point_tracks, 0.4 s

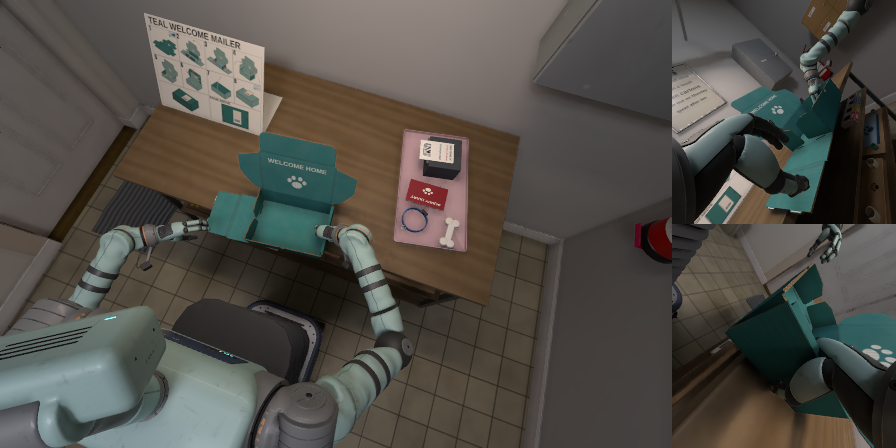R -27 32 1026, 8 4 100, -94 -33 8, 7, tips 13 33 103, 17 51 104, 4 53 103. L -417 26 953, 51 7 86, -77 48 42, 50, tips 13 -8 104, 18 -71 105, 4 -70 105. Base. Camera 1797, 1 -32 -95
0: (322.5, 232.5, 0.906)
1: (330.5, 234.1, 1.024)
2: (322.9, 231.4, 1.027)
3: (0.013, 0.033, 0.103)
4: (0.017, 0.051, 0.104)
5: (0.004, 0.053, 0.103)
10: (160.3, 229.3, 0.850)
11: (192.4, 236.8, 0.967)
12: (205.9, 226.2, 0.938)
13: (0.013, -0.008, 0.104)
14: (0.018, -0.071, 0.105)
15: (0.004, -0.070, 0.105)
base: (0.000, 0.000, 0.000)

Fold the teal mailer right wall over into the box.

0: (322.8, 233.0, 0.910)
1: (329.7, 234.0, 1.029)
2: (324.1, 232.0, 1.030)
3: (0.018, 0.055, 0.093)
4: (0.017, 0.039, 0.099)
5: (0.004, 0.046, 0.100)
10: (153.0, 241.2, 0.937)
11: (189.2, 243.0, 1.047)
12: (197.1, 233.5, 1.005)
13: (0.012, -0.008, 0.104)
